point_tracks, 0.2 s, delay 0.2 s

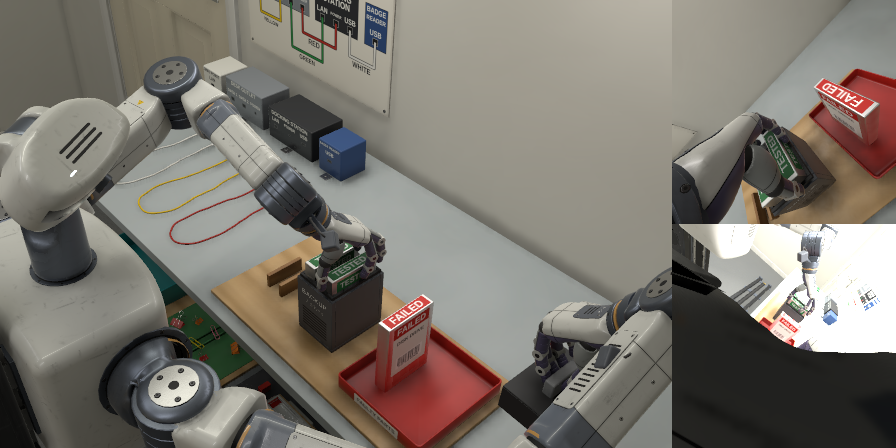R 285 197 956, -2 79 62, -66 -47 58, 11, tips 15 31 124, 22 57 125, 4 58 125, -13 57 122, -28 54 109. L 18 86 1250, -3 79 62, -86 29 -41, 82, tips 14 0 125, 22 -77 125, 3 -118 121, -13 -115 118, -27 -93 108. Base. Camera 998, 1 -78 -62
0: (577.1, 309.8, 0.882)
1: (566.9, 383.7, 0.947)
2: (546.8, 369.3, 0.965)
3: (0.015, 0.031, 0.124)
4: (0.022, 0.057, 0.125)
5: (0.004, 0.058, 0.125)
6: (-0.013, 0.057, 0.122)
7: (-0.028, 0.054, 0.109)
10: (348.7, 217.7, 1.176)
11: (319.3, 284.1, 1.229)
12: (371.7, 264.6, 1.271)
13: (0.014, 0.000, 0.125)
14: (0.022, -0.077, 0.125)
15: (0.003, -0.118, 0.121)
16: (-0.013, -0.115, 0.118)
17: (-0.027, -0.093, 0.108)
base: (0.000, 0.000, 0.000)

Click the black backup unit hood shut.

0: (511.9, 268.9, 0.944)
1: (501.3, 338.7, 1.012)
2: (489.4, 330.6, 1.023)
3: (0.016, 0.049, 0.118)
4: (0.020, 0.045, 0.121)
5: (0.004, 0.055, 0.124)
6: (-0.013, 0.055, 0.121)
10: (346.4, 201.3, 1.161)
11: (313.2, 270.6, 1.212)
12: (373.4, 248.6, 1.259)
13: (0.015, 0.027, 0.115)
14: (0.021, -0.122, 0.114)
15: (0.004, -0.130, 0.108)
16: (-0.012, -0.130, 0.106)
17: (-0.027, -0.115, 0.095)
